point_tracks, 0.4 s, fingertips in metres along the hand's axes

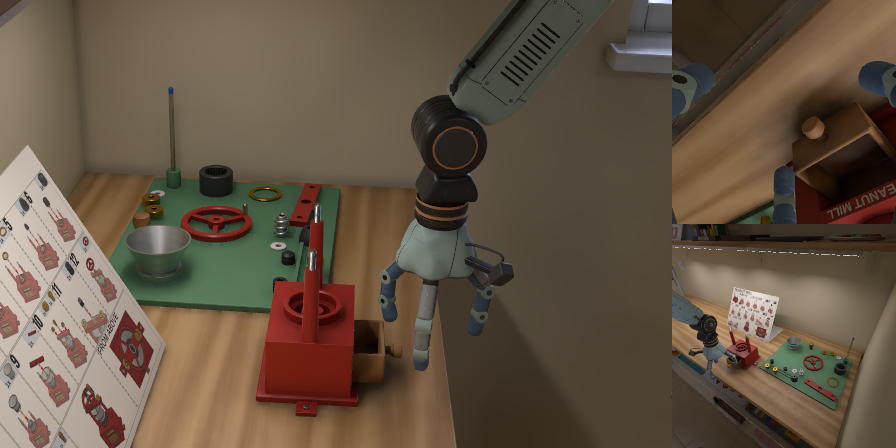R 113 129 1187, -4 90 44, -96 9 -27, 104, tips 0 -58 147, 53 31 146, -53 31 146. Base. Camera 692, 4 -90 -44
0: (437.1, 241.5, 1.134)
1: (476.2, 324.1, 1.204)
2: (379.9, 336.3, 1.170)
3 thumb: (0.000, -0.058, 0.147)
4 index: (0.053, 0.031, 0.146)
5 middle: (-0.053, 0.031, 0.146)
base: (0.000, 0.000, 0.000)

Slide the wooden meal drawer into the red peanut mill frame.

0: (457.7, 240.9, 1.134)
1: (485.7, 316.4, 1.217)
2: (408.5, 343.4, 1.156)
3 thumb: (0.000, -0.058, 0.146)
4 index: (0.050, 0.029, 0.147)
5 middle: (-0.051, 0.029, 0.147)
